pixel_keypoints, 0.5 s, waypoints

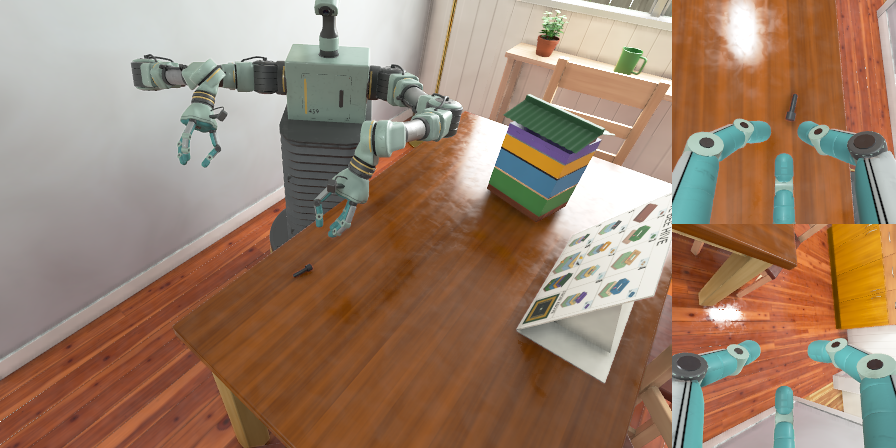R -385 -173 1068, -14 98 -12, -87 -18 -45, 50, tips 0 -33 146, 28 17 146, -28 17 146. L -16 6 962, -46 82 35, -89 -45 -10, 29, tips 0 23 146, 20 -11 146, -19 -11 147. Base. Camera 807, 3 -74 -68

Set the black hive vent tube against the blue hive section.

R364339500371408502341396498t500499500i501500501m499500501 L505472540479521560492541527t500500500i500500500m500500500 B500500500
